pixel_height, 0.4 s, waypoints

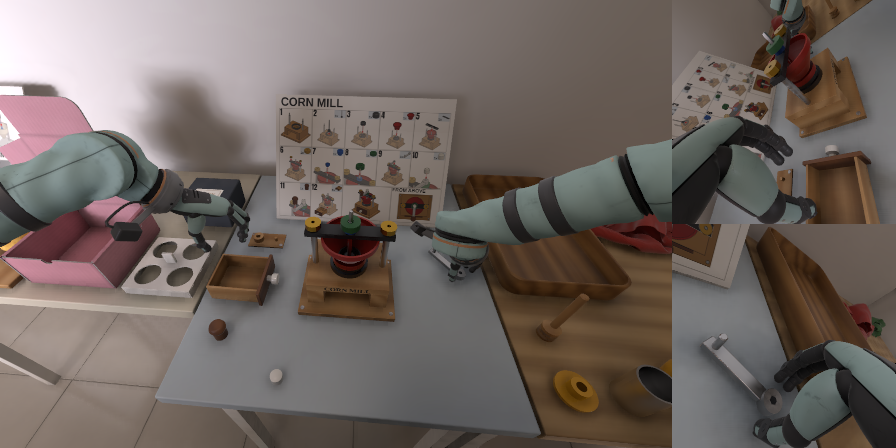R 264 484 370, 0 100 0, 84 0 54, 40, tips 13 13 104, 20 66 105, 5 65 105. L -196 360 343, 0 100 1, -87 0 -49, 46, tips 12 -10 105, 20 -68 105, 6 -69 105. Base. Camera 501, 0 68 73, 100 0 0

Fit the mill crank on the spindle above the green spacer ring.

R460272013501499500495t500505500i500495500m500495500 L223239142500500500501t500500500i500500500m500500500 B500500500
